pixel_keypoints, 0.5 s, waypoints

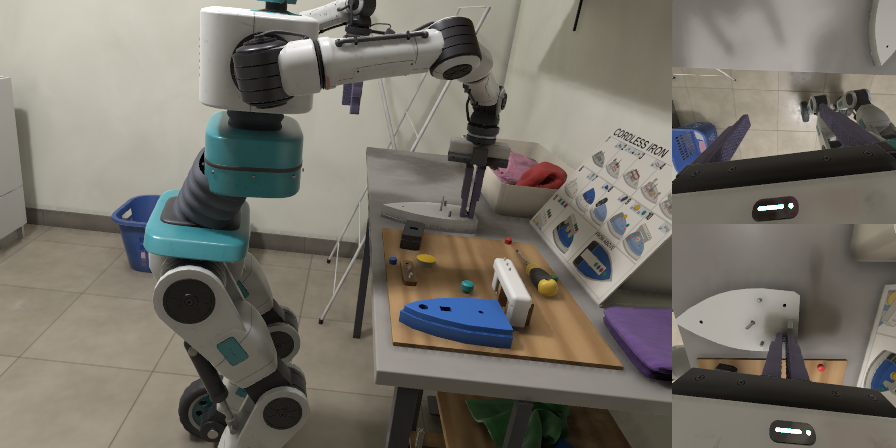R 303 -28 1281, -9 93 36, 98 15 -13, 7. L 39 -326 1515, -10 93 36, 14 37 -92, 128. Base. Camera 451, 10 -93 -36

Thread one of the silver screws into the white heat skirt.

R639406500620478501638483499 B500500500
